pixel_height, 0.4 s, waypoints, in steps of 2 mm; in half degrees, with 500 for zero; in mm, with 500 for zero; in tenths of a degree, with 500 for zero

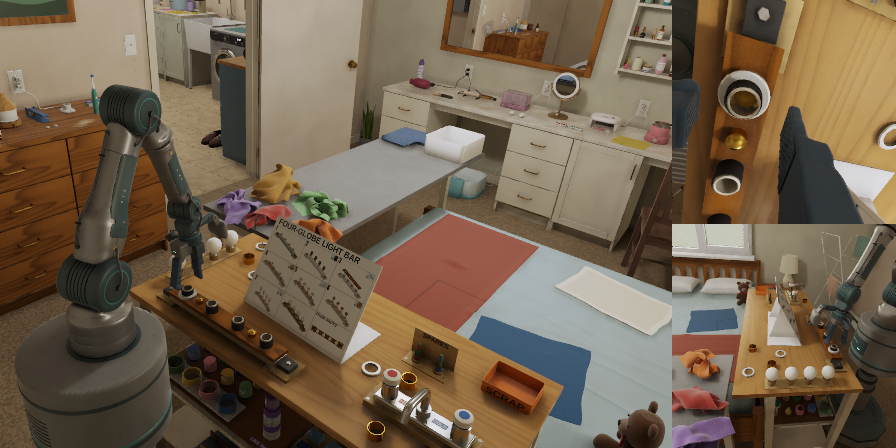R -367 958 1429, 8 99 10, 62 -13 78, 70. Base. Camera 1863, 3 46 89, 100 -7 0

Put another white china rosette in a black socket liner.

R236259448500500500500 B500500500
